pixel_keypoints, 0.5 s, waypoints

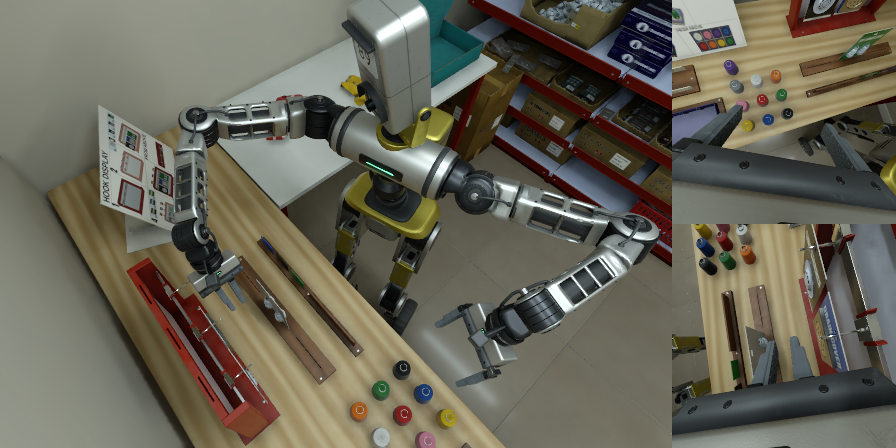R -242 187 948, 33 78 53, -76 55 -35, 18. L 238 262 806, -50 55 67, -21 -83 52, 110. Base. Camera 1147, 1 -54 -84

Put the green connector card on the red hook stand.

R416558568444600564430616563 L659656500603643500626738501 B500500500
